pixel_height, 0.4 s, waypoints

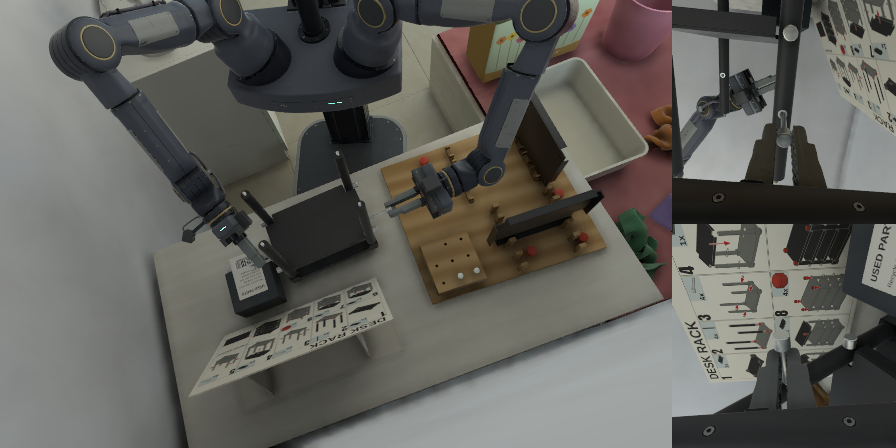R -326 896 256, 56 49 -67, -20 87 46, 5. L -24 898 365, -93 4 -37, 37 0 -93, 12. Base. Camera 1092, -16 93 35, 99 17 0

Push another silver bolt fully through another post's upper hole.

R260262193500500500496 L391208190500500500488
